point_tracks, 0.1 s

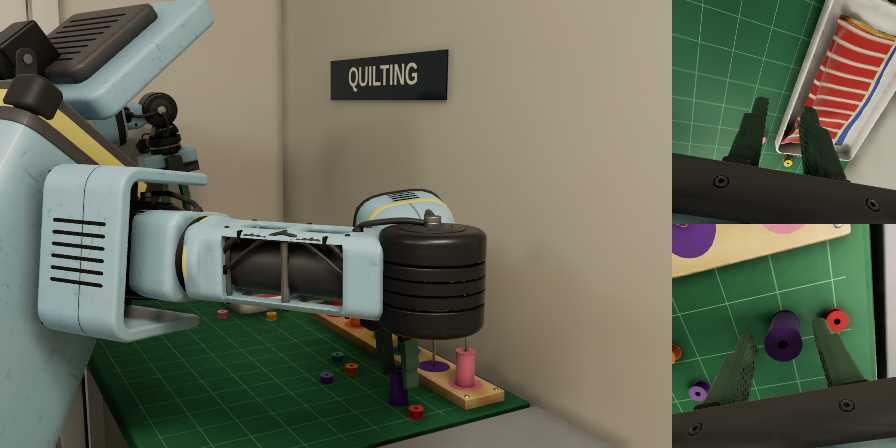R 88 206 992, 11 97 23, 48 16 -87, 48. L -331 -33 1489, 14 95 26, 83 -26 49, 28. Base. Camera 418, 0 -99 -17
0: (389.9, 289.6, 0.964)
1: (384.6, 362.8, 1.022)
2: (411.6, 379.2, 0.963)
10: (165.3, 151.1, 1.458)
11: (187.7, 204.5, 1.501)
12: (166.2, 210.1, 1.478)
base: (0.000, 0.000, 0.000)

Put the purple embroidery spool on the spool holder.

0: (390.1, 296.0, 0.965)
1: (384.9, 368.7, 1.023)
2: (411.8, 385.5, 0.964)
10: (165.3, 151.1, 1.458)
11: (187.6, 204.4, 1.501)
12: (166.2, 210.1, 1.478)
